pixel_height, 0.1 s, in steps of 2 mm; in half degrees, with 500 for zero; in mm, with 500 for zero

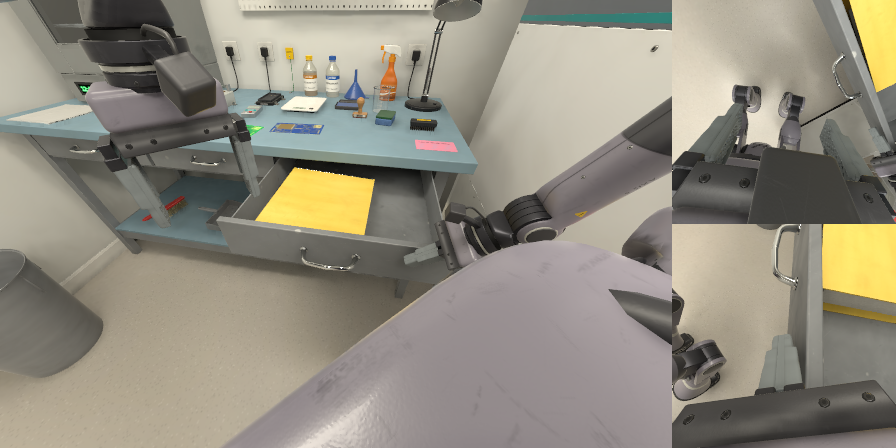R 162 379 303, -68 71 19, -3 -28 96, 0. L -154 162 226, 0 100 0, 83 0 56, 94. Camera 1195, 0 67 74, 100 0 0

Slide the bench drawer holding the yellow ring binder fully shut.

R413246407497519502500 L209196516500500500500
